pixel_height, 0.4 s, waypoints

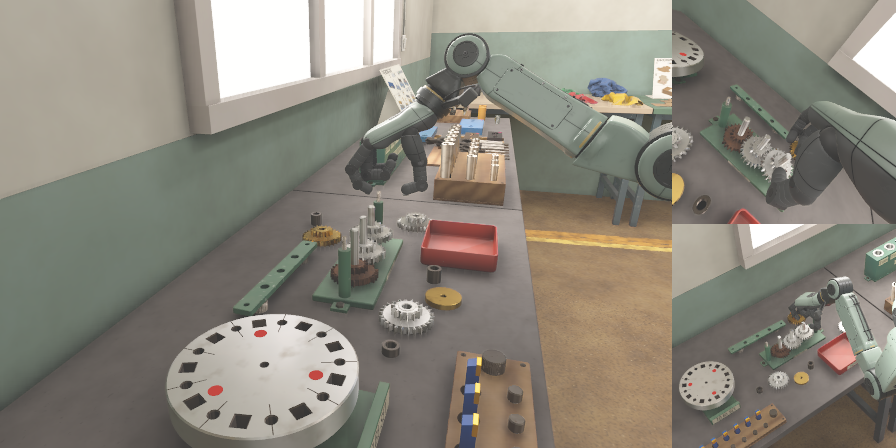R 87 263 805, -3 100 -9, -100 -3 9, 30, tips 22 22 130, 22 90 131, 8 52 89, -14 48 80. Base. Camera 395, 0 37 93, 100 1 0

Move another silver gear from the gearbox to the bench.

R370212088500500500501t500501499i500500500m500500500r500500500 B500500500
